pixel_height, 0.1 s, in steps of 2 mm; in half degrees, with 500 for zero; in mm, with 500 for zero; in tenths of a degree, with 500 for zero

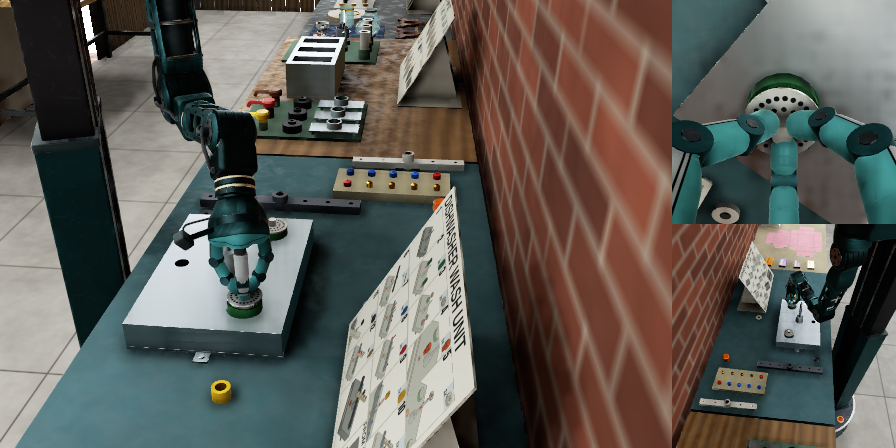R -148 615 897, 0 100 0, -16 0 99, 7, tips 0 -13 152, 9 5 152, -10 6 152. Base. Camera 1504, 0 49 87, 100 0 0

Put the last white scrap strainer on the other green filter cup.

R243289442500500500504t501521488i476483481m524486481 B500500500
